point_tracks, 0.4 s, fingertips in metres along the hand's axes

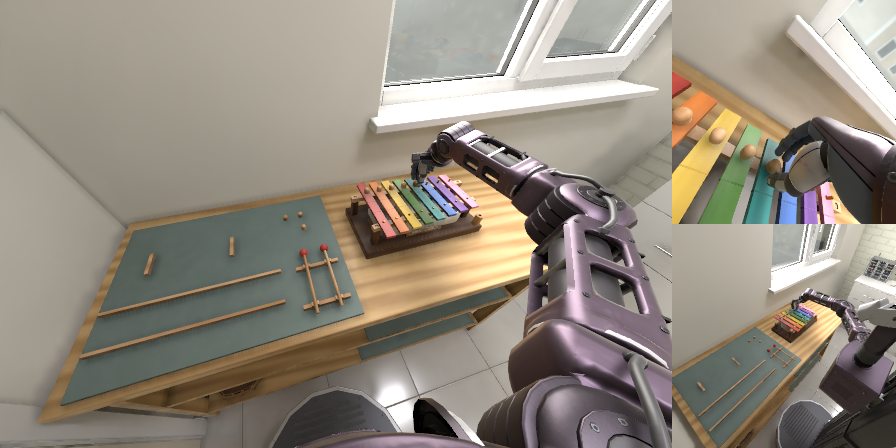R 251 -137 691, 0 68 74, -3 -73 68, 22, tips 12 22 105, 20 55 105, 6 57 106, -8 34 55, -18 33 50. Base. Head -13 47. Camera 552, 0 -68 -73
0: (428.2, 142.1, 0.603)
1: (418.2, 182.9, 0.677)
2: (414.5, 174.8, 0.706)
3 thumb: (0.012, 0.022, 0.105)
4 index: (0.020, 0.055, 0.105)
5 middle: (0.006, 0.057, 0.106)
6 ring: (-0.008, 0.034, 0.055)
7 little: (-0.018, 0.033, 0.050)
base: (0.000, 0.000, 0.000)
head: (-0.226, 0.824)

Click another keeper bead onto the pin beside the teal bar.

0: (427.6, 143.0, 0.606)
1: (417.7, 183.5, 0.680)
2: (414.1, 175.6, 0.708)
3 thumb: (0.012, 0.022, 0.104)
4 index: (0.020, 0.056, 0.105)
5 middle: (0.005, 0.057, 0.106)
head: (-0.225, 0.824)
